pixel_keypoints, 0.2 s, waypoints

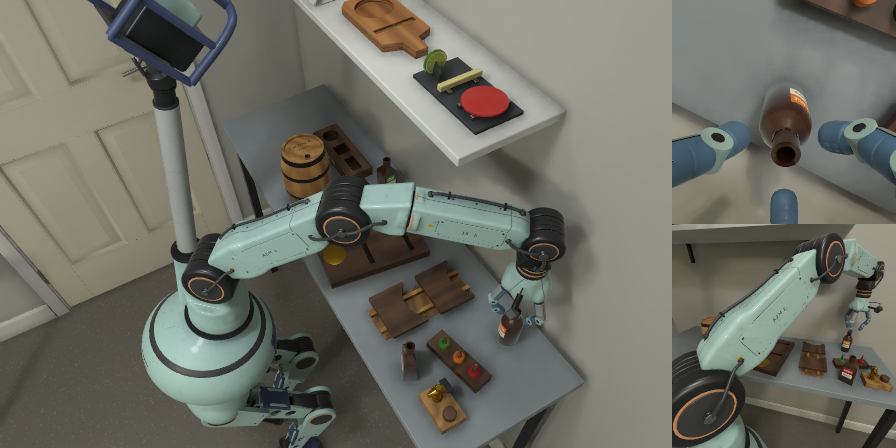R 380 177 1155, 8 63 77, -48 -66 58, 48, tips 0 -32 147, 27 16 147, -28 16 147. Base. Camera 1176, -7 -63 -77

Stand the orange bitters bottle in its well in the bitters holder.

R689578509688640511669610506t500505500i496497500m504497500 B500500500
